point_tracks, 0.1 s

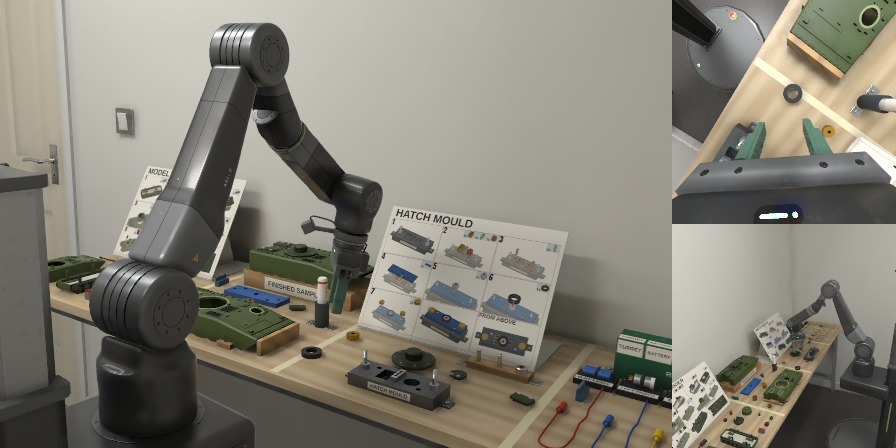R -1 160 1406, -21 96 20, -10 -22 97, 52. Base. Camera 593, 2 -97 -22
0: (347.1, 245.4, 1.382)
1: (336.4, 307.7, 1.371)
2: (333.0, 295.8, 1.441)
base: (0.000, 0.000, 0.000)

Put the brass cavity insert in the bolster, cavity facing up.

0: (337.0, 240.8, 1.406)
1: (321.1, 301.4, 1.394)
2: (324.5, 288.9, 1.472)
